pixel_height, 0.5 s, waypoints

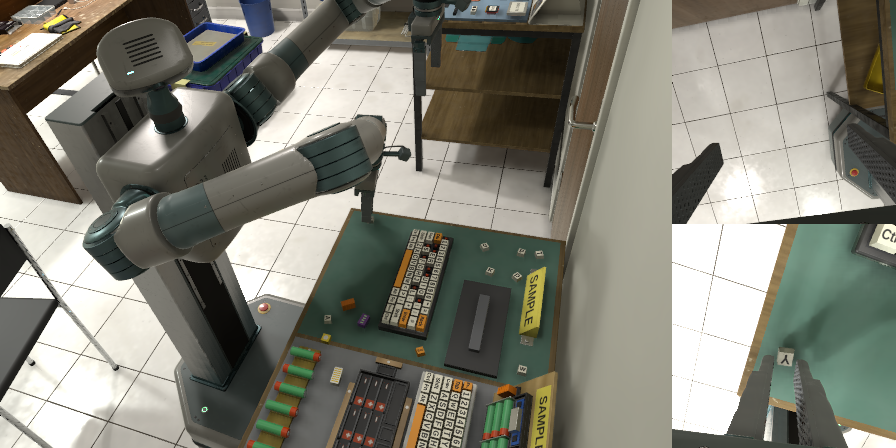R -43 945 978, -10 99 2, -18 0 -98, 21. L 144 704 1206, 0 100 0, -38 0 -93, 128. Base. Camera 972, -9 70 71, 99 13 0

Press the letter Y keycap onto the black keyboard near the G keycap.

R367215019 L428075268500500500500 B500500500
